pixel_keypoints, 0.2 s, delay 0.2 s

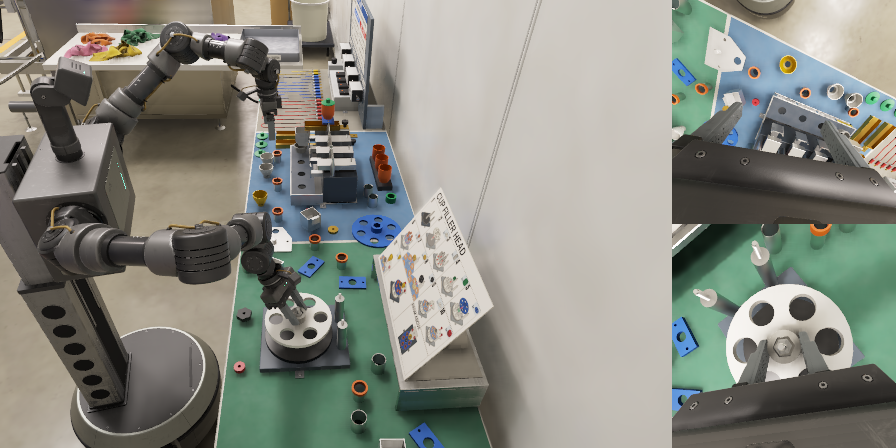R -101 241 1211, 45 79 42, -35 59 -73, 41. L -229 -329 1555, -3 77 64, -25 -62 74, 110. Base. Camera 1869, 3 -77 -64

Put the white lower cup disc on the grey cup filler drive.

R440600524465637520458658527 L431307500 B500500500
